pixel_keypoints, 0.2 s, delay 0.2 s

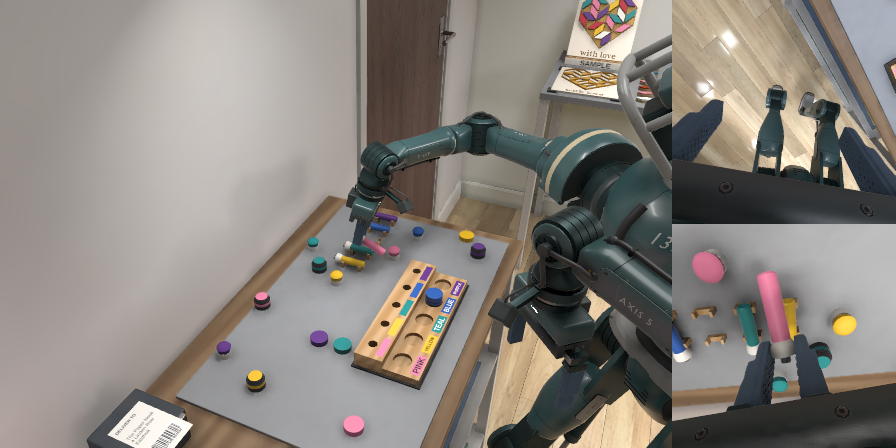R 54 28 1412, -17 77 62, -32 55 -77, 21. L 270 188 826, 3 83 56, -28 -53 80, 110. Base. Camera 913, -3 -83 -56

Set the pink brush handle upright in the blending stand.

R551484447527535444525544455 L715607500676660500728764500 B500500500
